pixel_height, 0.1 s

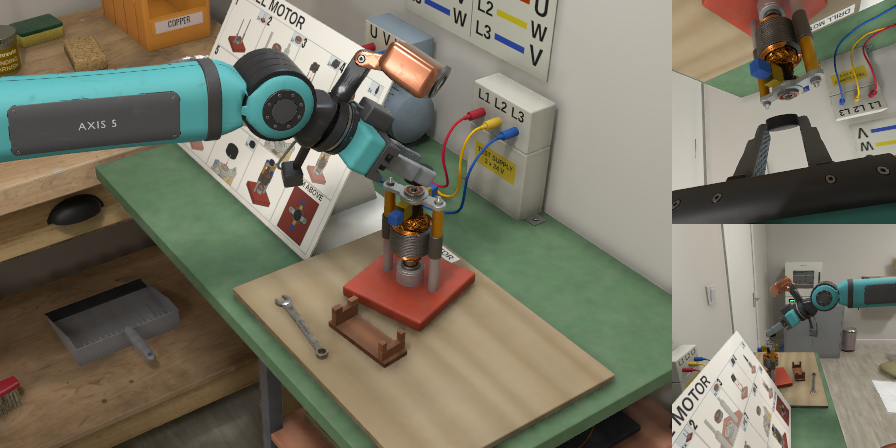R 98 638 1056, 76 59 27, -34 1 94, 35. Camera 853, 0 56 83, 100 0 0

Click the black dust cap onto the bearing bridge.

R412170201500495500491
